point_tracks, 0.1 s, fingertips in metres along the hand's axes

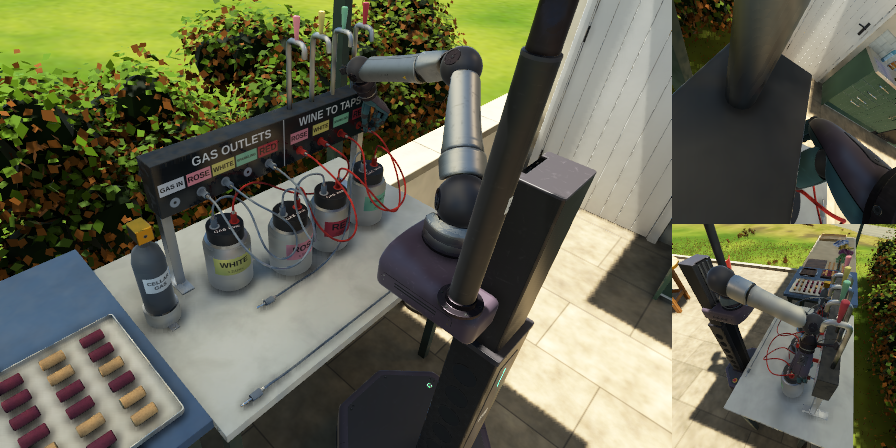R 109 -324 1526, -21 80 57, 80 -20 57, 10, tips 12 35 124, 25 59 126, 7 59 125, -10 42 56, -22 42 51. Base. Camera 993, 5 -78 -62
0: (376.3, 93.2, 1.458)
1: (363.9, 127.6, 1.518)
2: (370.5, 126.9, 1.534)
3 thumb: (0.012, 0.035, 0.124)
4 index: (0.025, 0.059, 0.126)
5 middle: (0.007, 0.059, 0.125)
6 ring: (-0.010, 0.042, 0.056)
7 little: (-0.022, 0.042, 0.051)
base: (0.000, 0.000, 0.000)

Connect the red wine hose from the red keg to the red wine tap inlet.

0: (373.5, 92.2, 1.461)
1: (361.1, 125.7, 1.525)
2: (365.5, 125.3, 1.537)
3 thumb: (0.018, 0.063, 0.112)
4 index: (0.022, 0.045, 0.120)
5 middle: (0.006, 0.047, 0.119)
6 ring: (-0.010, 0.043, 0.056)
